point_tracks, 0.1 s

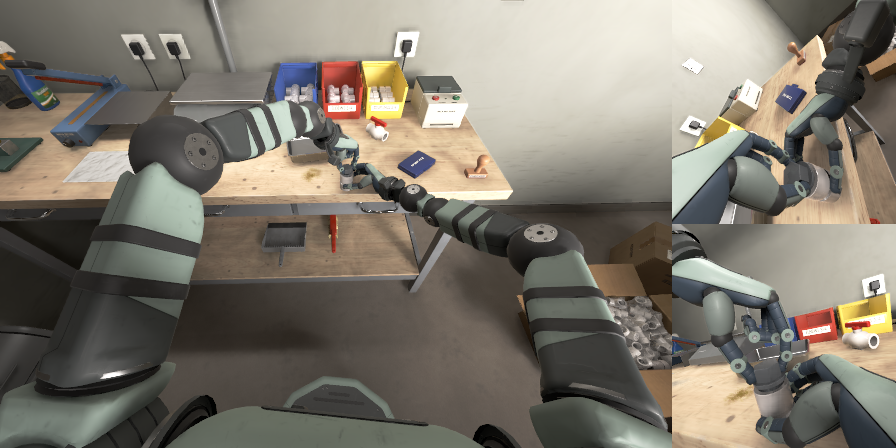R 31 -130 725, -92 15 36, 4 -89 45, 32, tips 12 15 104, 17 61 105, 4 60 105, -10 57 102. L 27 -157 691, 0 57 82, -78 52 -35, 10, tips 18 -24 104, 19 -55 105, 5 -38 53, -8 -36 47. Camera 1427, 0 -61 -79
0: (387.1, 168.6, 0.681)
1: (345.5, 185.5, 0.713)
2: (345.9, 170.7, 0.737)
3: (0.012, 0.015, 0.104)
4: (0.017, 0.061, 0.105)
5: (0.004, 0.060, 0.105)
6: (-0.010, 0.057, 0.102)
10: (346.3, 127.5, 0.592)
11: (340.6, 168.3, 0.686)
12: (348.9, 163.5, 0.697)
13: (0.018, -0.024, 0.104)
14: (0.019, -0.055, 0.105)
15: (0.005, -0.038, 0.053)
16: (-0.008, -0.036, 0.047)

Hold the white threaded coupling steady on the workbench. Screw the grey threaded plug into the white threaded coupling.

0: (387.3, 168.7, 0.682)
1: (345.7, 183.3, 0.717)
2: (346.0, 172.7, 0.734)
3: (0.013, 0.041, 0.097)
4: (0.017, 0.047, 0.102)
5: (0.003, 0.052, 0.102)
6: (-0.010, 0.054, 0.101)
10: (345.3, 127.7, 0.595)
11: (341.1, 167.6, 0.690)
12: (346.6, 164.5, 0.697)
13: (0.020, -0.047, 0.096)
14: (0.017, -0.033, 0.095)
16: (-0.008, -0.035, 0.048)
